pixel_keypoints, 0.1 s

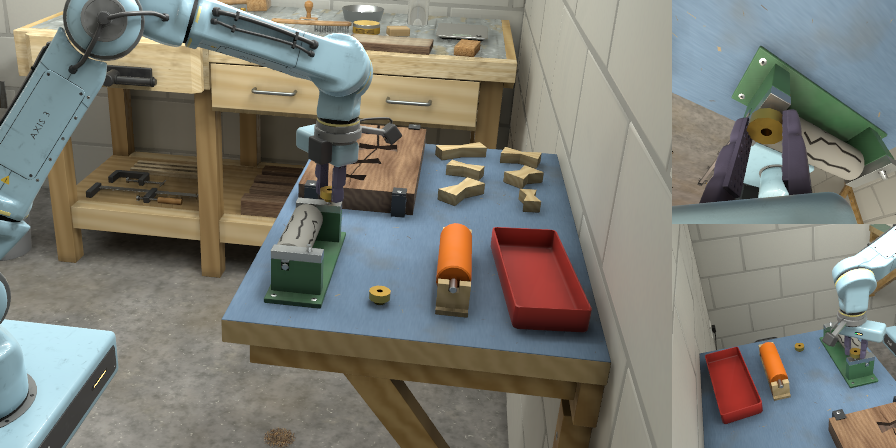R -1 -47 1255, -4 90 43, 62 36 -70, 27. Camera 571, 3 -91 -42

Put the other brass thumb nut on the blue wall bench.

R503340501495449493505455510
